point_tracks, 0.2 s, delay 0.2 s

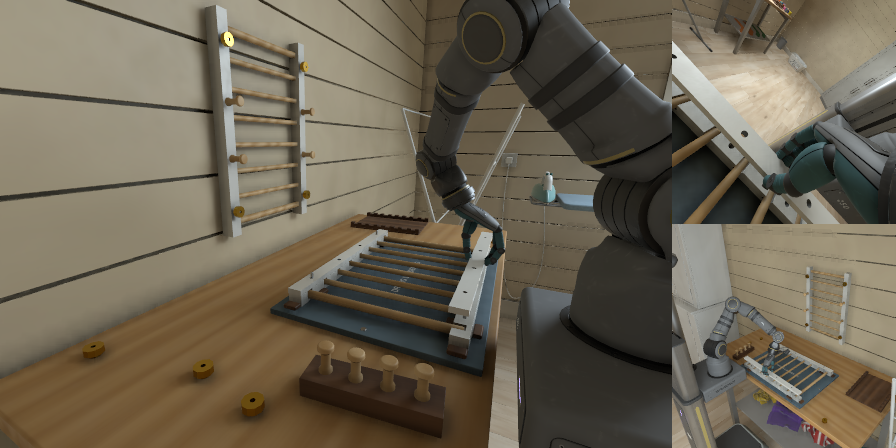R 292 67 675, -4 97 26, 89 15 -43, 22, tips 14 21 106, 18 56 106, 3 57 105. Base. Camera 309, 0 -97 -24
0: (486.9, 198.1, 0.644)
1: (466.4, 253.8, 0.684)
2: (488.7, 257.8, 0.665)
3: (0.014, 0.021, 0.106)
4: (0.018, 0.056, 0.106)
5: (0.003, 0.057, 0.105)
base: (0.000, 0.000, 0.000)

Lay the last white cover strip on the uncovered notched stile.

0: (486.9, 199.7, 0.645)
1: (470.3, 255.8, 0.682)
2: (484.7, 258.5, 0.670)
3: (0.016, 0.044, 0.099)
4: (0.017, 0.042, 0.101)
5: (0.003, 0.050, 0.103)
